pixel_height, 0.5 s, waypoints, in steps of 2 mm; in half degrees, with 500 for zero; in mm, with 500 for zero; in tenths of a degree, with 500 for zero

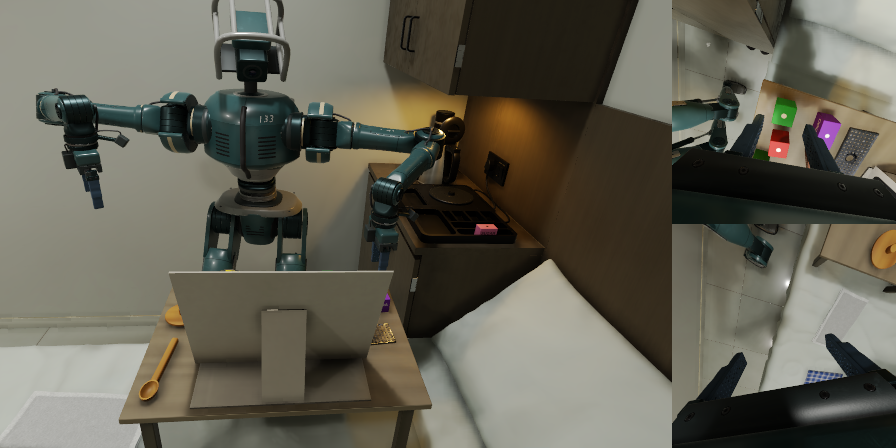R -573 437 946, 0 100 0, 60 0 -80, 110. L 153 580 930, 1 100 1, 19 1 -98, 54. Base. Camera 1494, 3 45 89, 100 -7 0

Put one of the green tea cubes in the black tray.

R092194528500500500500 L376272442501501500500
